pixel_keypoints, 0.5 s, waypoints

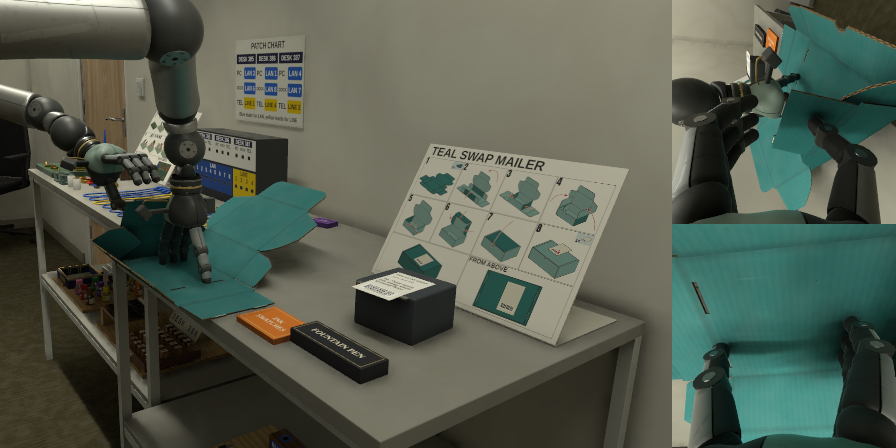R -292 82 1152, -3 97 24, -63 -20 75, 126, tips 0 -75 145, 23 74 146, 0 74 147, -23 74 146. L -397 -61 1169, 75 57 -34, -42 80 42, 57, tips 0 37 145, 23 -38 147, 0 -38 147, -23 -38 146. Base. Camera 367, 4 -97 -22

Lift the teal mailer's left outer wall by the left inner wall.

R350483500367585503337557497t500514505i500484506m500496501r500499500 L253371548274450563290411558t500502501i500500500m500500500r500501501 B500500500
